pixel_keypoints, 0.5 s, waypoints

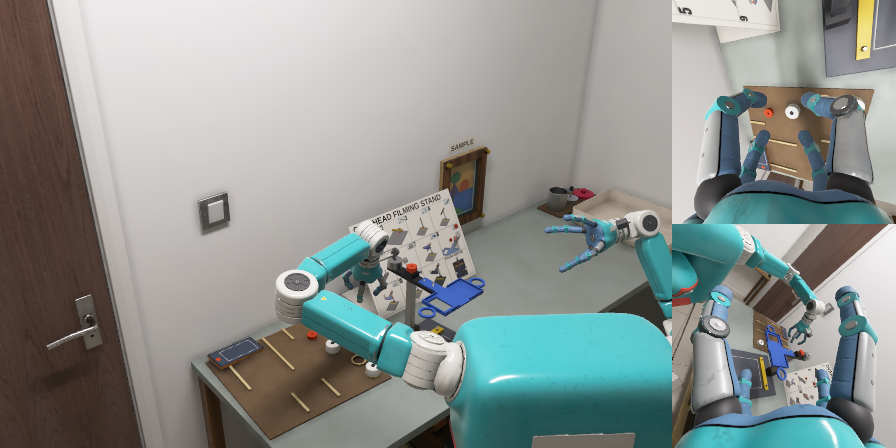R 556 48 1683, -95 22 -22, -30 -45 84, 126, tips 0 -73 123, 72 0 123, 0 72 123, -72 0 123. L 74 177 1884, -6 66 75, 97 23 -13, 54, tips 0 34 123, 33 0 123, 0 -33 123, -34 0 123. Base. Camera 1253, -3 -88 -47

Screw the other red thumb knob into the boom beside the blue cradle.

R769512500 L499581539505620542483627527t500500500i500500500m500500500r499500500 B500500500
